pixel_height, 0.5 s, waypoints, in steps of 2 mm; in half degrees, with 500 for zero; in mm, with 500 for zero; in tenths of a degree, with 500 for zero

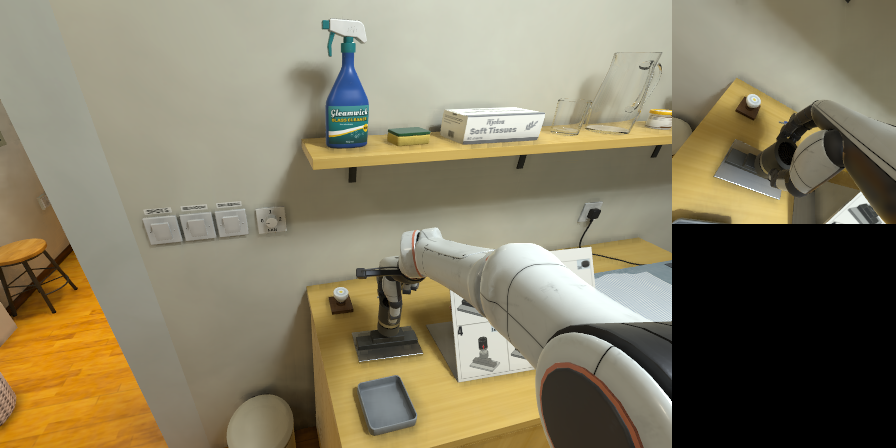R 141 573 604, 2 100 0, -3 0 100, 51, tips 21 31 176, 34 103 178, 9 104 178, -14 59 80, -31 59 73. Base. Camera 1599, 0 48 88, 100 0 0

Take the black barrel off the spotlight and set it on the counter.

R389306513500454502485t500513498i499494499m500491498r499502499l500500500 B500500500
